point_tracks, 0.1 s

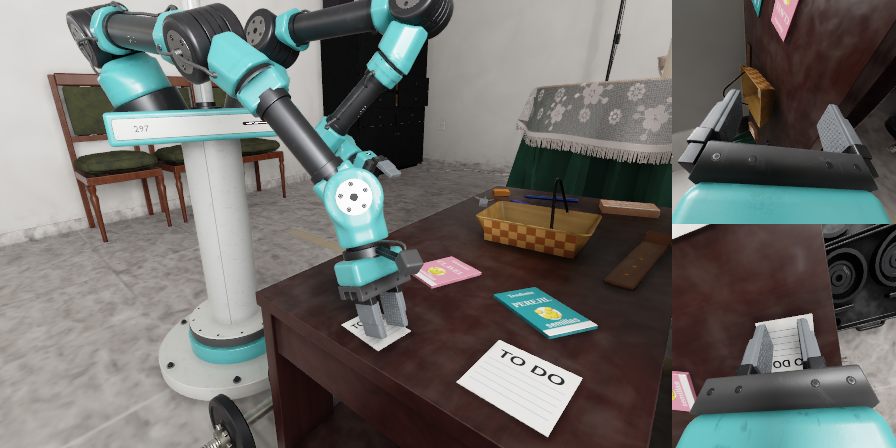R 72 145 509, 25 97 2, -79 22 -57, 33. L 121 -86 872, 62 66 -43, -32 71 63, 94. Camera 822, -4 -95 -32
0: (363.6, 242.7, 0.506)
1: (396.7, 315.0, 0.523)
2: (371.0, 328.7, 0.494)
10: (352.4, 161.0, 0.923)
11: (374.2, 205.5, 0.907)
12: (392.7, 170.5, 0.836)

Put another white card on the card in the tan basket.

0: (363.4, 245.7, 0.508)
1: (396.3, 317.7, 0.525)
2: (370.8, 331.5, 0.496)
10: (352.4, 161.1, 0.922)
11: (374.2, 205.6, 0.907)
12: (392.7, 170.5, 0.836)
